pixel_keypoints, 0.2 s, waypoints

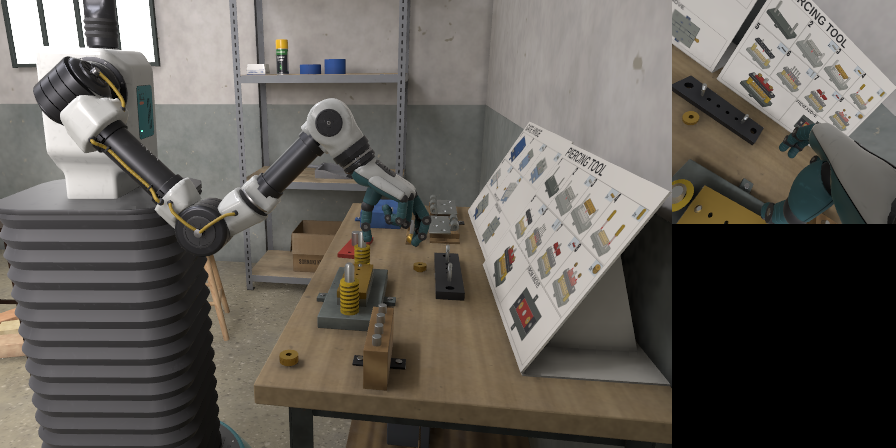R 97 20 914, 0 96 29, 99 4 -16, 68, tips 15 5 125, 24 88 126, 6 88 125, -10 40 66, -21 39 60. Base. Camera 411, -1 -96 -28

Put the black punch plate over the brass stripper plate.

R577417544548513543600517542t500500500m500500500r500500500l500500500 B500500500
